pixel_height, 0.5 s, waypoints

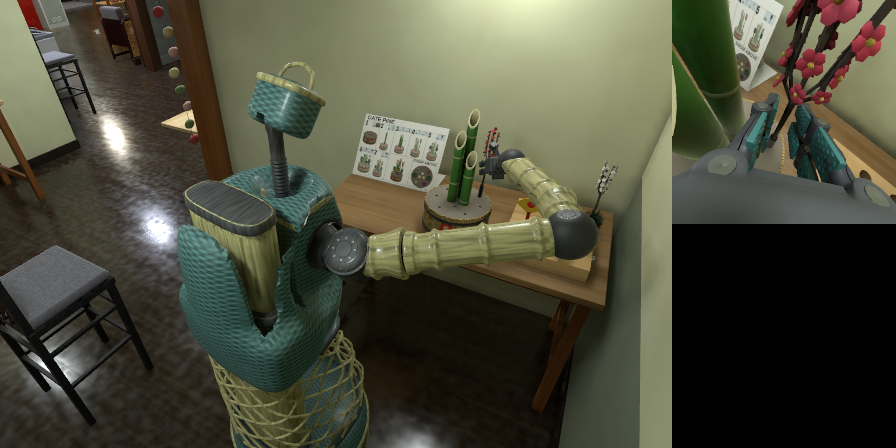R 552 814 1437, -1 56 83, 100 2 0, 24. Base. Camera 1020, -2 59 80, 100 3 0

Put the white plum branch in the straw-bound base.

R494166241500505499500 B500500500
